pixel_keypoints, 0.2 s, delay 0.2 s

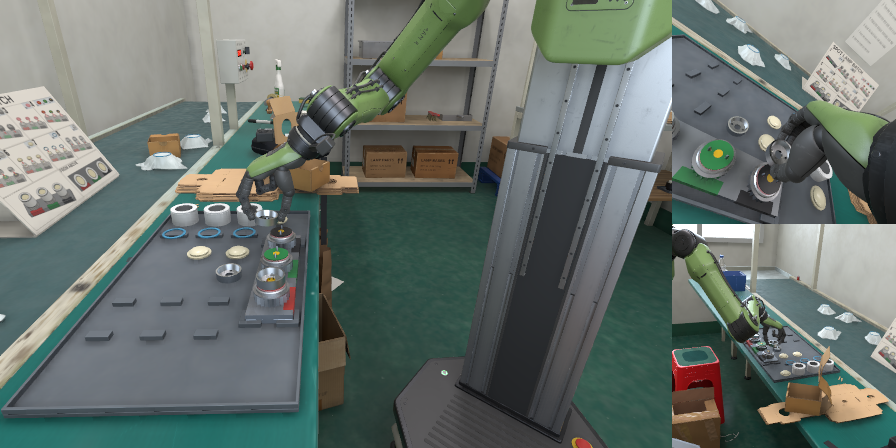R -131 -21 735, -10 89 44, -99 -11 -1, 38, tips 15 20 124, 24 72 125, 7 73 125, -10 42 57. Base. Camera 1150, 1 -90 -43

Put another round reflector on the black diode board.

R445399521455491518433488519t501508498i499496499m500496499r500501499 B500500500
